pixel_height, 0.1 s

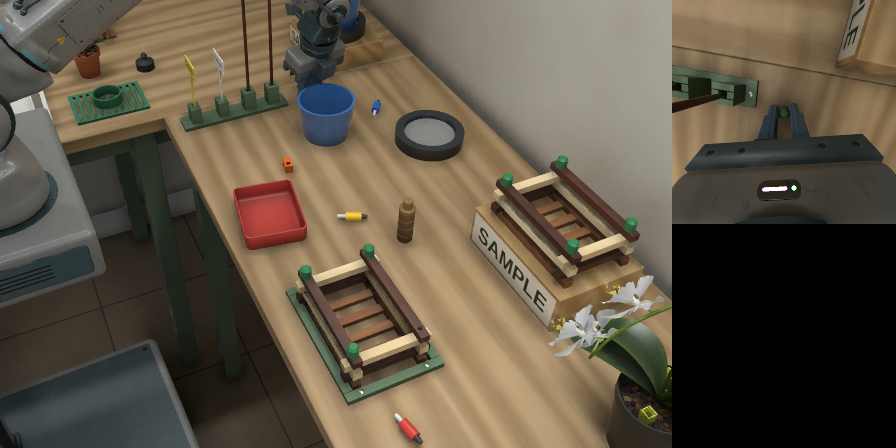R -47 810 1224, -15 97 20, 77 -1 64, 17. Base. Camera 828, 1 69 72, 100 -1 0

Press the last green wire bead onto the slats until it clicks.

R307092018500500500483 B500500500
